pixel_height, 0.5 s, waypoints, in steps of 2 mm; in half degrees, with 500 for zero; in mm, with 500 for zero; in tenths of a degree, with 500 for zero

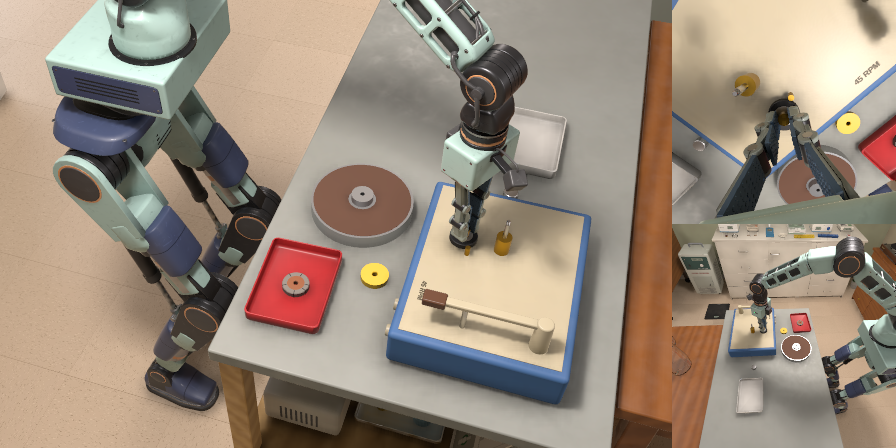R 211 925 822, 0 100 -1, -74 0 -68, 14. Base. Camera 1822, 1 75 66, 100 -1 0

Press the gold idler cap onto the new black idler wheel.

R464227444500500500493 B500500500
